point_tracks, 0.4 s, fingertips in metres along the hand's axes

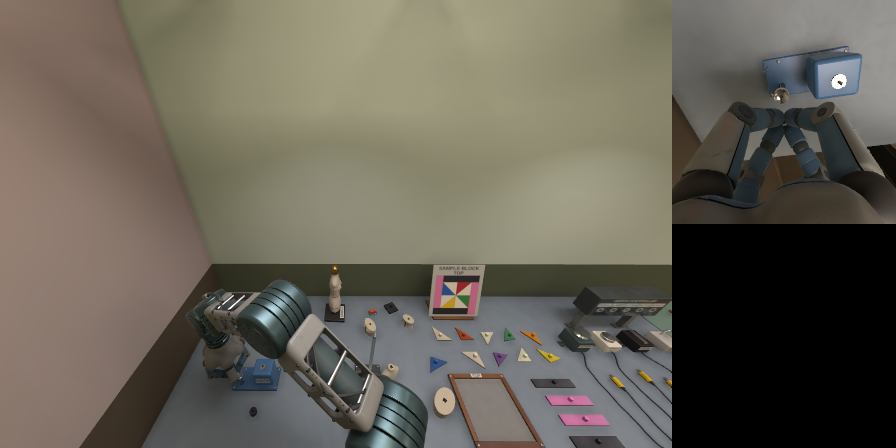R -320 452 693, 0 86 51, 59 41 -70, 7, tips 0 -13 157, 13 0 157, 0 13 157, -13 0 157. Base. Camera 868, 0 -86 -51
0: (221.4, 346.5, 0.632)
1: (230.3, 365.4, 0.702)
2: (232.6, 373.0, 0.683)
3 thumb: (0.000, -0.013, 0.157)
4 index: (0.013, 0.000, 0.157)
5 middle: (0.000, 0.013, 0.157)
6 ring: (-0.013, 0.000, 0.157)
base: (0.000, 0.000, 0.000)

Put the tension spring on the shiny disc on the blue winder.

0: (224.8, 344.2, 0.652)
1: (233.4, 363.7, 0.720)
2: (235.2, 369.0, 0.707)
3 thumb: (0.000, -0.010, 0.156)
4 index: (0.007, 0.000, 0.154)
5 middle: (0.000, 0.008, 0.154)
6 ring: (-0.007, 0.000, 0.155)
